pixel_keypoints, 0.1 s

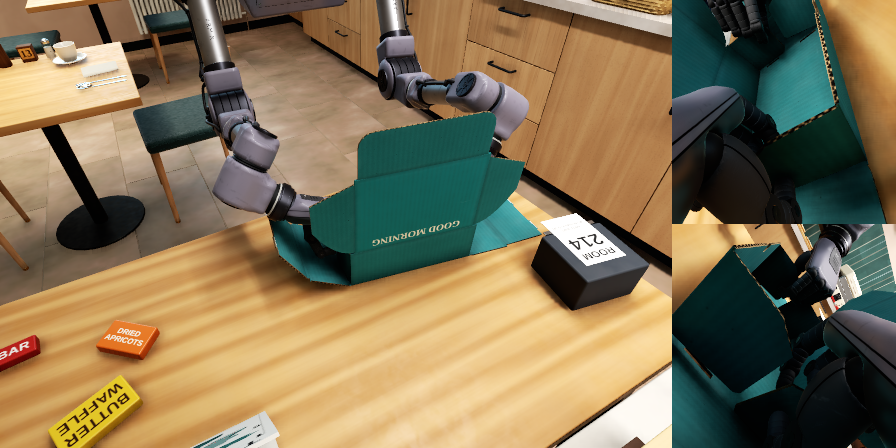R 16 46 747, 42 84 34, 88 -47 6, 11, tips 16 25 109, 22 56 110, 5 46 63, -12 41 59, -28 39 53. L 232 -19 828, 8 84 54, 80 -37 46, 0, tips 16 -34 107, 21 -47 106, 5 -48 64, -12 -43 55, -28 -40 50. Base. Camera 567, -4 -75 -66

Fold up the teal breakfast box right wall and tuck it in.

R478452502497543503515529503t500500500i501506500m500498513r500498505l500499504 L615410512613488512606492512t501483492i499510494m500501501r500500500l500499501 B500500500
